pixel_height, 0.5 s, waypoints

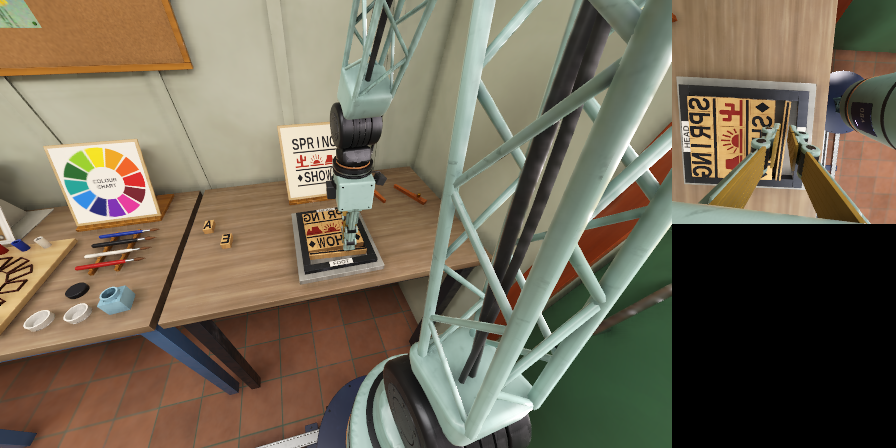R 37 500 464, 0 100 0, 13 0 -99, 16. Base. Head -29 43. Camera 584, 0 68 73, 100 0 0

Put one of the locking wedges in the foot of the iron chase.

R354217088500532500509 B500500500 E501500
